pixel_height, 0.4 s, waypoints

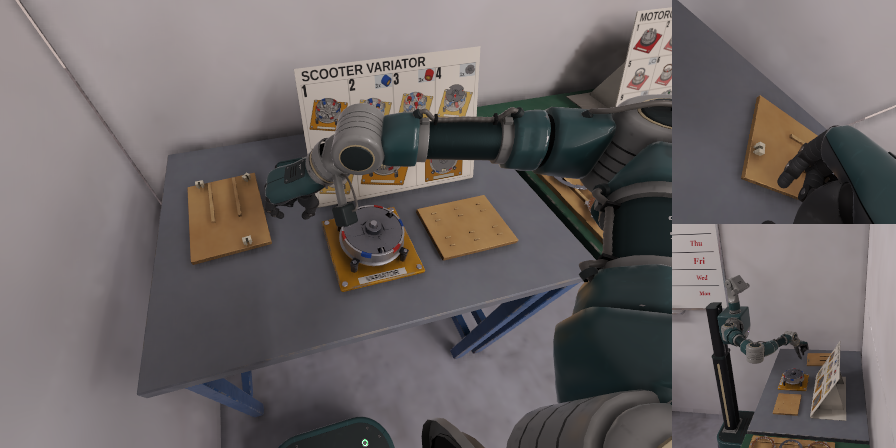R -84 439 358, -5 98 21, -100 -5 -1, 19, tips 15 22 124, 16 70 125, 6 43 74, -10 40 65, -21 39 59. Base. Camera 556, 0 80 61, 100 0 0

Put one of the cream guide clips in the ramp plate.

R254221094513469499493t500508499i500494499m500501500r500500499l500501500 B500500500
